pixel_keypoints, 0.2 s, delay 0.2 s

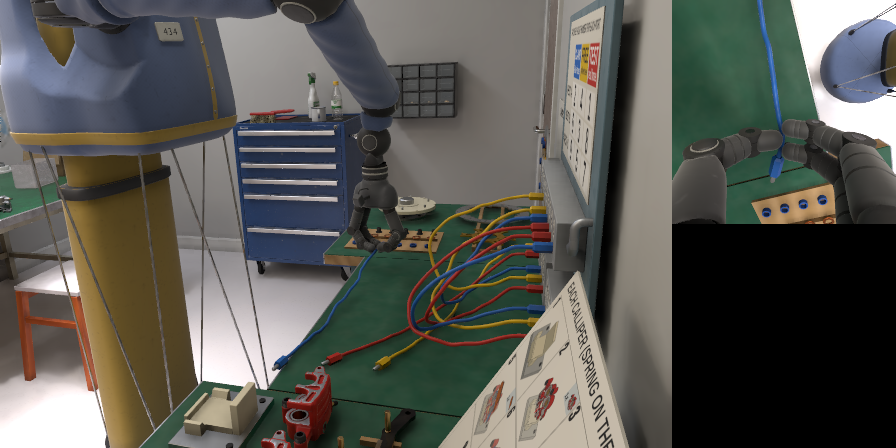R 99 63 1316, 5 96 29, -79 -14 60, 0, tips 0 -13 158, 15 7 160, -15 9 160. Base. Camera 499, -5 -96 -29

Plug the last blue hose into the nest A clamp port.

R578451483582529473577526483t500505497i500496497m500496498 B500500500
